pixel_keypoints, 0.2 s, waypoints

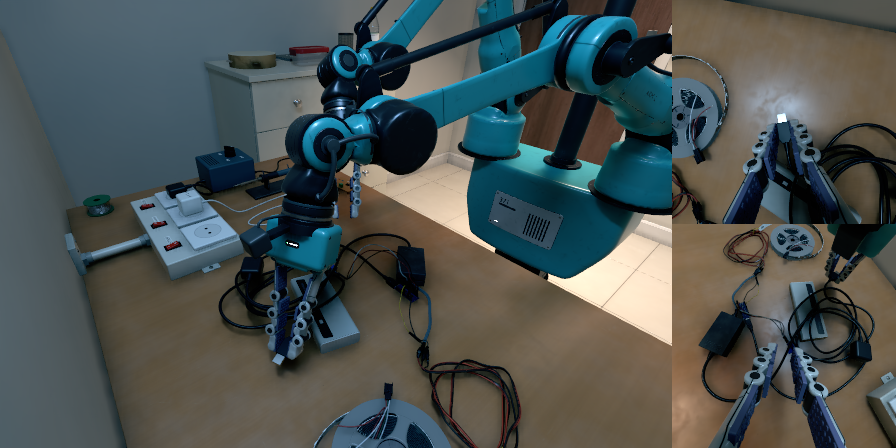R 15 -29 638, 3 100 -6, -100 3 -5, 21. L -65 151 469, -17 96 21, -90 -24 36, 16. Camera 429, 1 -85 -53

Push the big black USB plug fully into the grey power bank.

R505377500516474500497475500 L467544490449672476472679491
